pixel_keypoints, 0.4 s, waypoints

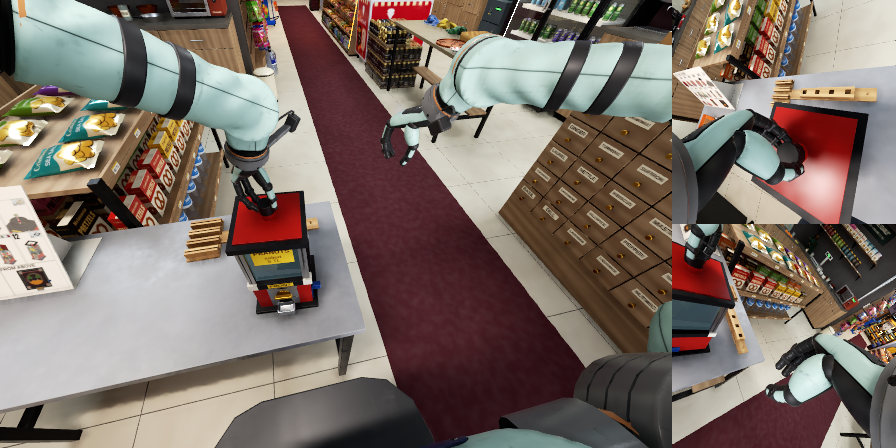R 124 -138 506, -1 66 75, -66 -57 49, 22, tips 13 22 104, 18 57 105, 4 57 105. L -141 -39 490, 31 73 61, 86 6 -51, 27, tips 13 -18 104, 19 -58 105, 3 -58 105. Base. Head -12 45. Camera 672, 1 -66 -75

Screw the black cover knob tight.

R572307499568406496549391502t500500500m500501500 L413376538429473497428464504t502474491i498518494m500509497 B500500500 E501500
